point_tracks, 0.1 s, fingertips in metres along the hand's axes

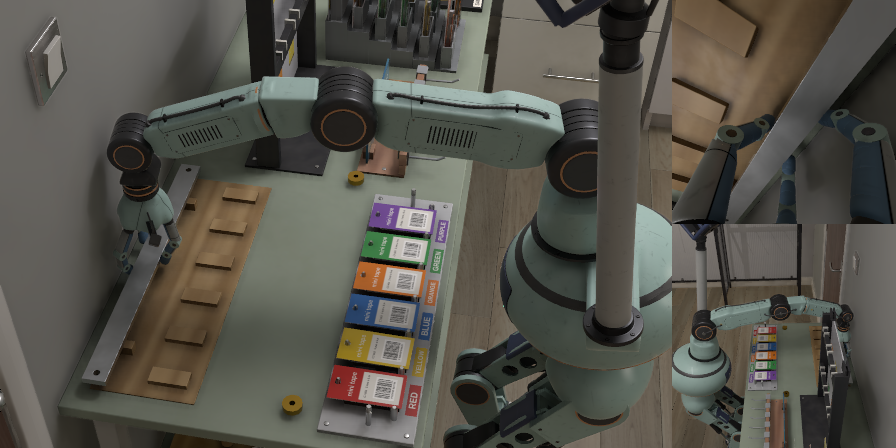R -324 53 1828, 0 73 68, -98 -13 14, 61, tips 0 -20 150, 37 29 147, -38 30 147. Base. Camera 2121, 0 -73 -68
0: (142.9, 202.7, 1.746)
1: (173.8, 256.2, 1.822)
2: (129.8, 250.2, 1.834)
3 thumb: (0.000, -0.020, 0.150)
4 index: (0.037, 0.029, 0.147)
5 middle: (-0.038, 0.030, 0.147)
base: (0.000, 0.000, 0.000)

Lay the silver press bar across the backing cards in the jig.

0: (142.8, 202.9, 1.746)
1: (169.7, 255.8, 1.824)
2: (133.8, 250.8, 1.833)
3 thumb: (0.000, 0.001, 0.142)
4 index: (0.036, 0.019, 0.147)
5 middle: (-0.037, 0.018, 0.147)
